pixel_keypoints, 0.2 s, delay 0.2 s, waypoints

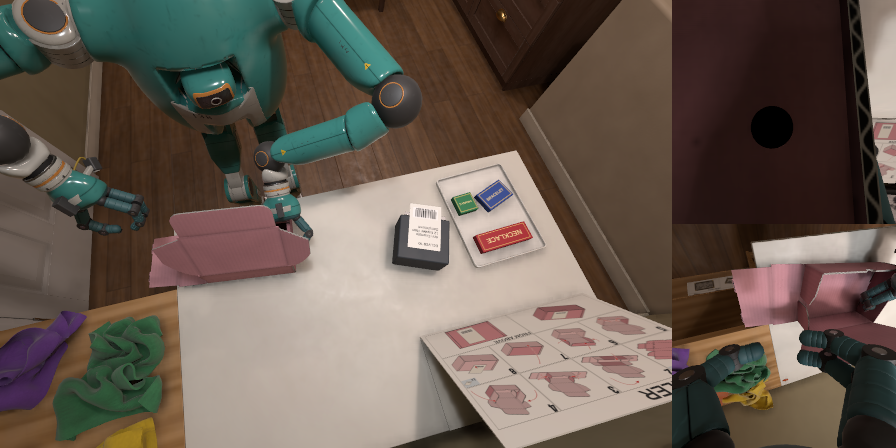R -420 7 616, 33 56 76, 94 -30 -18, 34, tips 0 -29 129, 12 23 131, -12 21 131. L -110 73 737, 17 96 24, 98 -19 6, 4, tips 0 13 129, 12 -8 129, -12 -9 127. Base. Camera 751, 0 -36 -93

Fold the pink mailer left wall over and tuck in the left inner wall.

R294432524332501501346494511t500512500i500491500m500493499 L444472502458542500452544501t500483490i500512492m500517486 B500500500
